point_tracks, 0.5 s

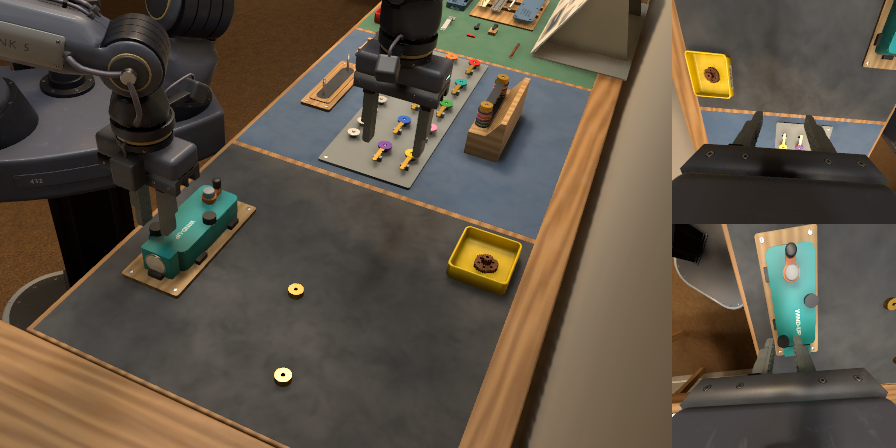R -224 -6 871, -7 76 65, 89 34 -31, 26. L 76 -113 924, -6 76 65, -91 -32 28, 60. Base. Camera 643, 7 -76 -65
0: (144.4, 137.4, 0.793)
1: (140.1, 211.6, 0.878)
2: (170.1, 224.3, 0.864)
10: (404.4, 54.5, 0.846)
11: (364.9, 129.1, 0.935)
12: (421.1, 146.3, 0.912)
base: (0.000, 0.000, 0.000)

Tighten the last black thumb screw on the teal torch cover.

0: (145.0, 142.6, 0.798)
1: (138.0, 228.5, 0.865)
2: (172.9, 216.6, 0.886)
10: (404.4, 54.3, 0.845)
11: (365.0, 129.0, 0.934)
12: (421.2, 146.1, 0.912)
